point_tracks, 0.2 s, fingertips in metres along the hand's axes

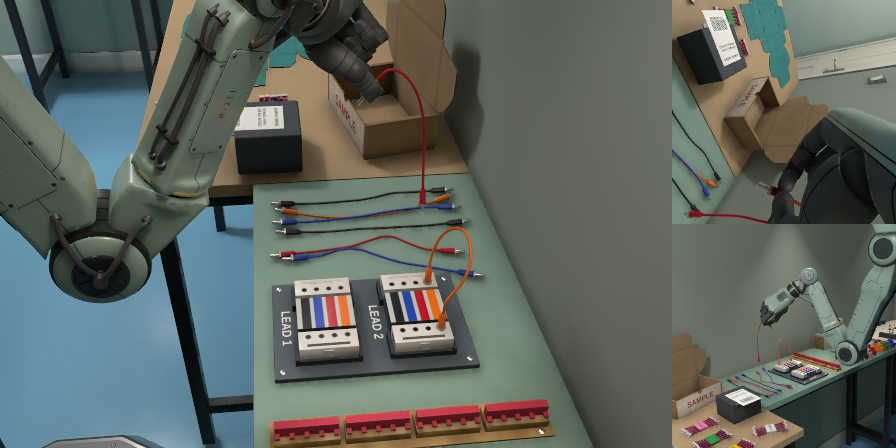R 49 -167 783, 63 53 56, -14 -63 76, 0, tips 23 44 129, 25 64 131, 8 54 77, -14 52 68. Base. Camera 633, 1 -77 -64
0: (310.7, 15.0, 0.716)
1: (376.8, 89.6, 0.775)
2: (373.7, 81.8, 0.790)
3 thumb: (0.023, 0.044, 0.129)
4 index: (0.025, 0.064, 0.131)
5 middle: (0.008, 0.054, 0.077)
6 ring: (-0.014, 0.052, 0.068)
base: (0.000, 0.000, 0.000)

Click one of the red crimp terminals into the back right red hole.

3 thumb: (0.024, 0.048, 0.127)
4 index: (0.026, 0.060, 0.129)
